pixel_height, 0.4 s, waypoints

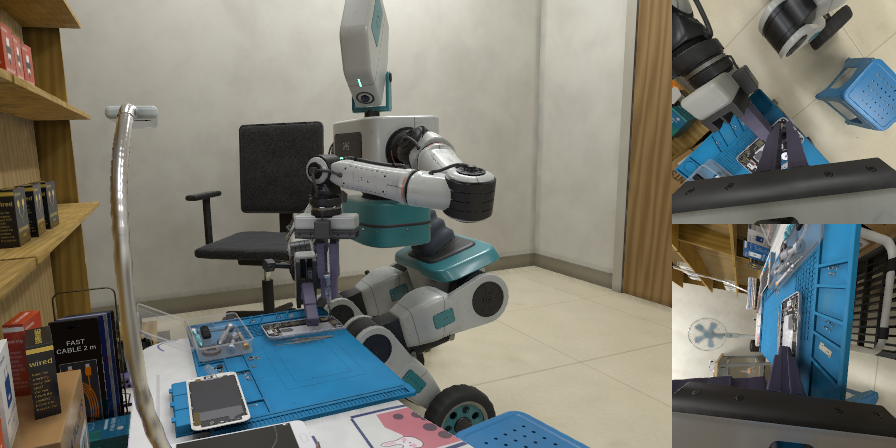R -61 354 998, 14 35 -93, -5 94 34, 0. L -24 308 1032, 0 100 0, 97 0 -23, 9. Camera 373, -1 16 99, 100 3 0

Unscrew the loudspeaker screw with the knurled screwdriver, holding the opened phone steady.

R311319017501500500500 L329292063500440500491
